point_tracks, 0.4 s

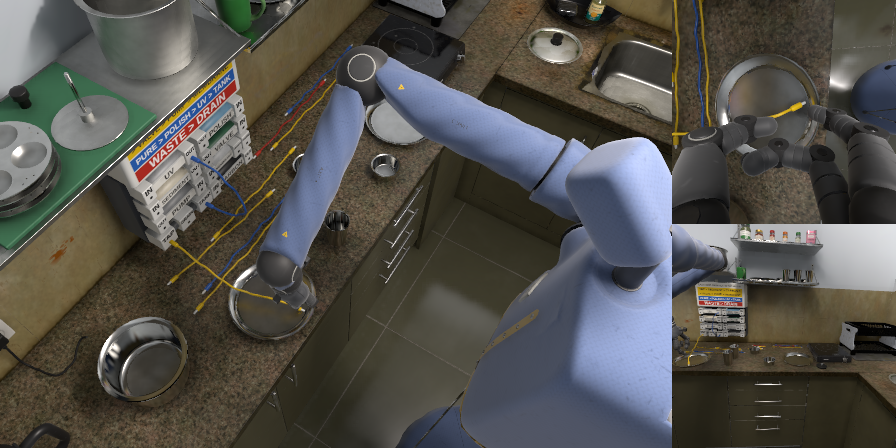R -122 187 1531, -4 27 96, 80 59 -13, 5, tips 0 -20 162, 15 40 178, -15 -26 119. Base. Camera 1502, 0 -55 -83
0: (287.1, 285.9, 1.416)
1: (285.3, 290.7, 1.533)
2: (292.6, 296.3, 1.529)
3: (0.000, -0.020, 0.162)
4: (0.015, 0.040, 0.178)
5: (-0.015, -0.026, 0.119)
base: (0.000, 0.000, 0.000)

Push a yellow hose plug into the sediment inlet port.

0: (283.3, 294.1, 1.418)
1: (285.8, 295.8, 1.537)
2: (294.7, 297.8, 1.535)
